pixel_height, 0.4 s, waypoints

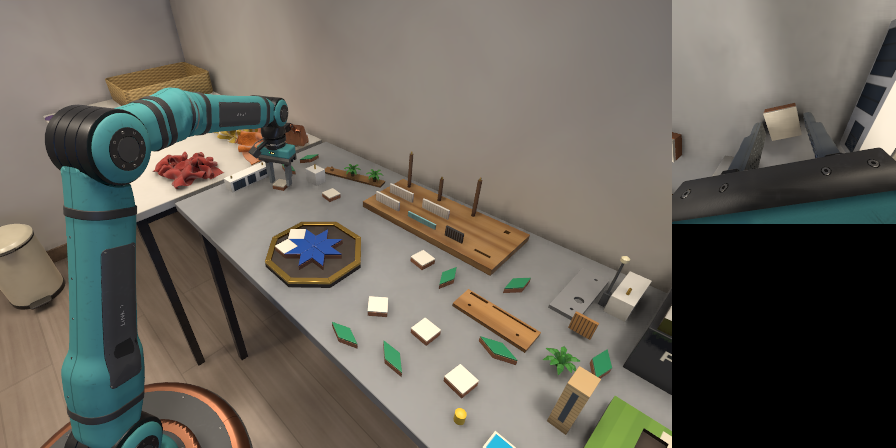R -206 613 1083, 0 100 0, -92 0 40, 51. Base. Camera 637, -3 59 81, 100 5 0

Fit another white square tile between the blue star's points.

R280179028500500500486 B500500500
